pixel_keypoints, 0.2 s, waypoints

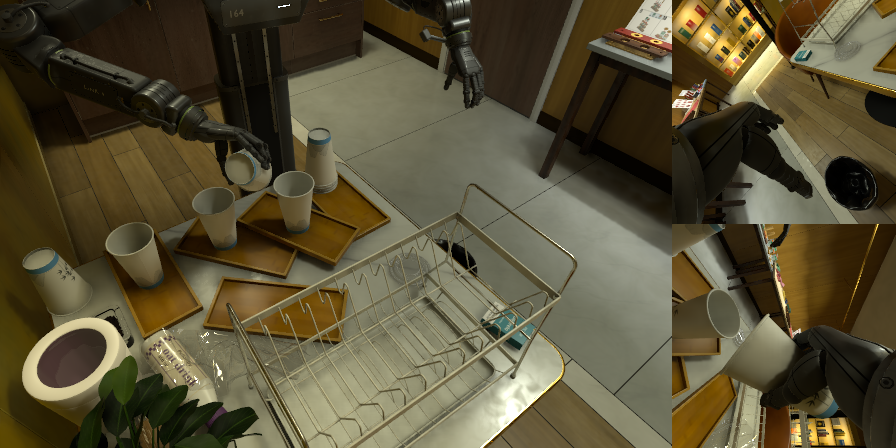R -170 -100 814, 39 91 17, 92 -39 -3, 62, tips 13 3 105, 18 77 106, 4 77 105, -11 76 102, -24 77 91. L 314 -333 1095, 0 70 71, -41 -65 64, 81, tips 13 10 103, 18 -89 104, 3 -89 105, -11 -90 102, -24 -88 86. Base. Camera 1509, 0 -70 -71

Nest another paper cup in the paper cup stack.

R416306663451366614468340650t499509500i500494501m500498500r500496500l500498501 L630238501608294501631321501 B500500500
